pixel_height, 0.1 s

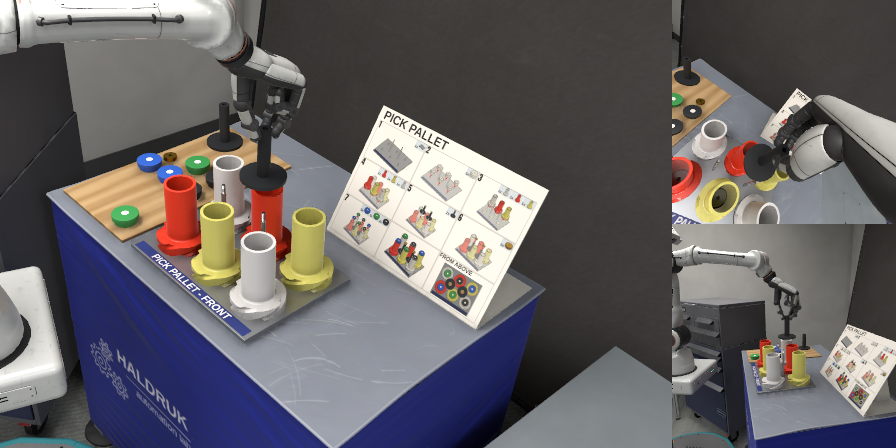R -89 727 1288, 0 100 2, 71 -1 70, 14, tips 21 48 176, 33 82 178, 8 86 178, -15 60 80, -31 59 72. Base. Camera 1053, 4 59 81, 100 -6 0

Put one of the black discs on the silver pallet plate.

R263146308498500501486t504532488i497486494m499483492r500500500l501500500 B500500500
